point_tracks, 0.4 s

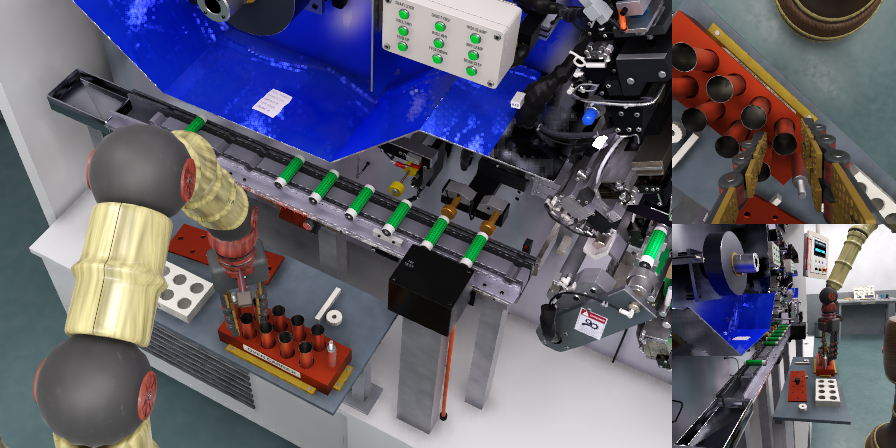R -155 162 1599, 2 64 77, -97 21 -14, 36. Base. Camera 1428, -2 -63 -78
0: (239.1, 275.0, 1.507)
1: (261.9, 312.1, 1.604)
2: (230.2, 319.2, 1.595)
base: (0.000, 0.000, 0.000)

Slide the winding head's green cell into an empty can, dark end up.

0: (251.6, 254.8, 1.454)
1: (272.7, 293.9, 1.551)
2: (244.3, 298.4, 1.547)
